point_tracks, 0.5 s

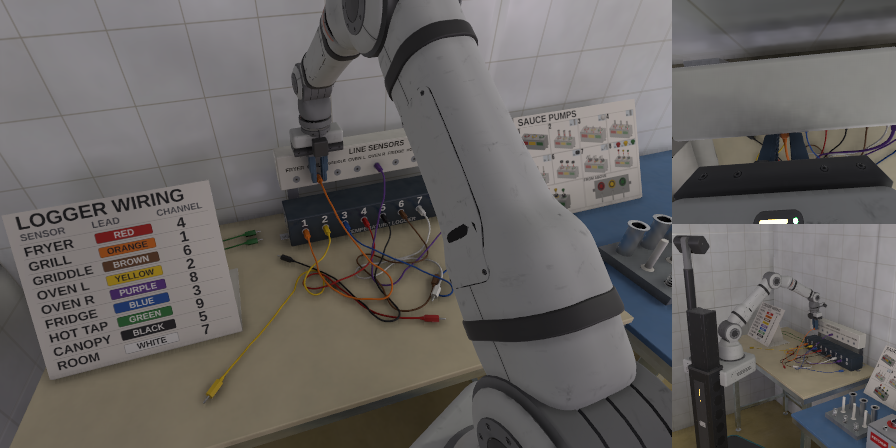R -41 -115 835, 2 75 66, 96 -19 19, 14. Base. Camera 568, -5 -81 -58
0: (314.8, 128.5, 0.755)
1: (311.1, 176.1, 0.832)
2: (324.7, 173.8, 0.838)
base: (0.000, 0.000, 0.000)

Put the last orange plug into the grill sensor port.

0: (314.3, 127.4, 0.762)
1: (313.1, 173.8, 0.841)
2: (321.1, 172.5, 0.845)
